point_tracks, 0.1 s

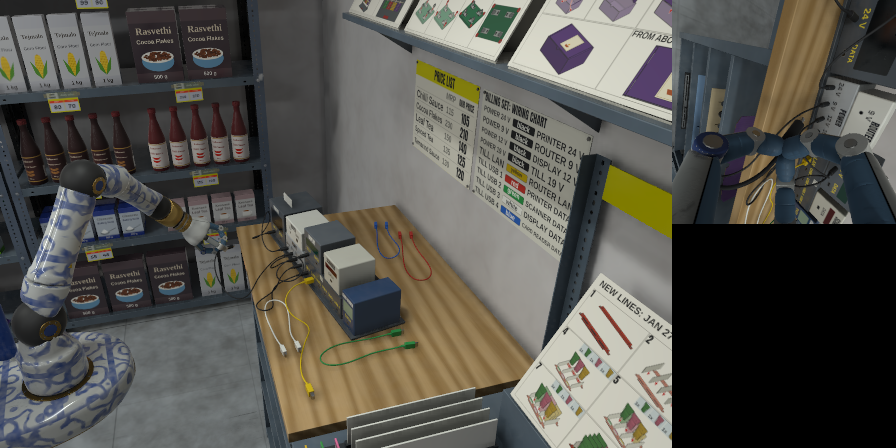R -353 75 1682, 65 50 58, 74 -58 -33, 1, tips 0 -8 134, 4 3 132, -9 7 134. Base. Camera 1790, -2 -89 -46
0: (192.8, 228.1, 1.612)
1: (221.0, 248.7, 1.685)
2: (225.4, 245.0, 1.678)
3: (0.000, -0.008, 0.134)
4: (0.004, 0.003, 0.132)
5: (-0.009, 0.007, 0.134)
base: (0.000, 0.000, 0.000)

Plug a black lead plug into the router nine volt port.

0: (200.4, 218.3, 1.606)
1: (228.0, 239.0, 1.682)
2: (232.4, 236.5, 1.672)
3: (0.000, 0.002, 0.126)
4: (-0.007, -0.004, 0.122)
5: (0.005, -0.003, 0.122)
